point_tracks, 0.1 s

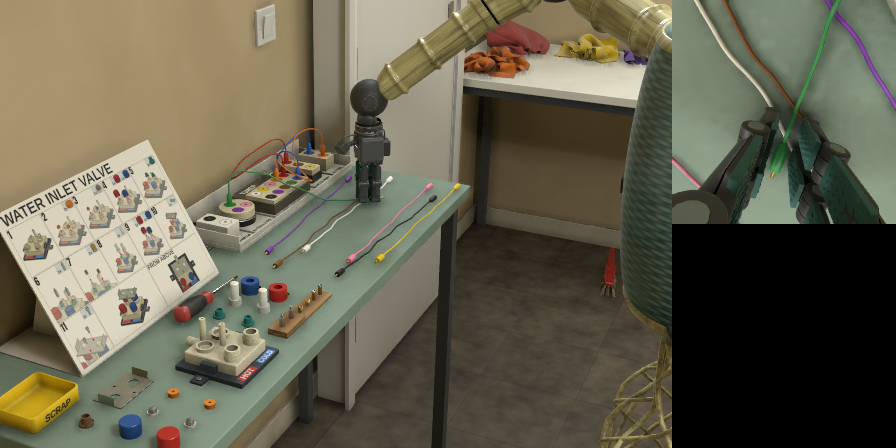R 76 -74 2324, 0 91 41, -19 -40 90, 20. Base. Camera 906, 0 -91 -41
0: (367.6, 143.5, 2.275)
1: (368.9, 194.8, 2.306)
2: (365.2, 188.5, 2.342)
base: (0.000, 0.000, 0.000)

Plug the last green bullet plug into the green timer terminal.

0: (367.4, 144.4, 2.276)
1: (368.8, 195.6, 2.307)
2: (365.0, 189.3, 2.343)
